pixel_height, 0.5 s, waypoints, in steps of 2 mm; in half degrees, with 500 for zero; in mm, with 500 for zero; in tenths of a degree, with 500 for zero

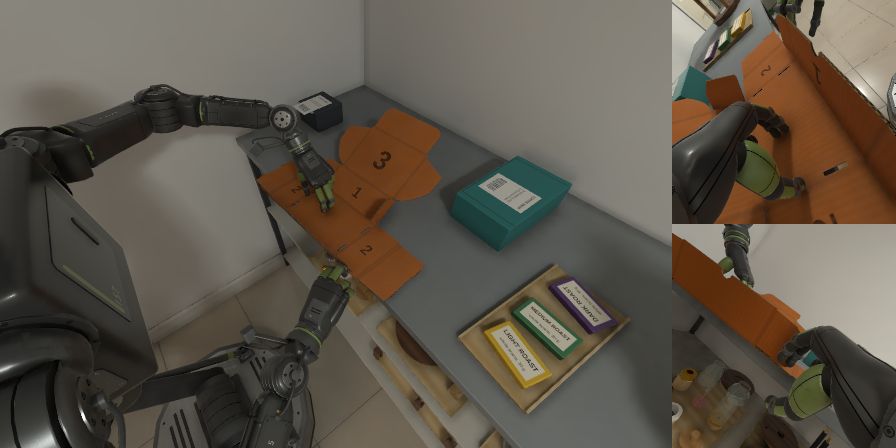R -43 605 342, 33 69 64, 30 -72 62, 48, tips 15 15 125, 24 77 125, 6 78 126, -10 40 66, -22 39 60. L -97 590 604, 0 100 3, -66 -2 75, 63, tips 15 -8 124, 23 -86 125, 7 -86 125, -10 -40 66, -21 -39 60. Base. Camera 1428, -5 75 65, 100 7 0

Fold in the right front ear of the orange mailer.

R347257427471488534499t500500500m500501500r500500499l500500500 L314201413502501503501t500500500i500503501m501496502r500500499l500500499 B500500500
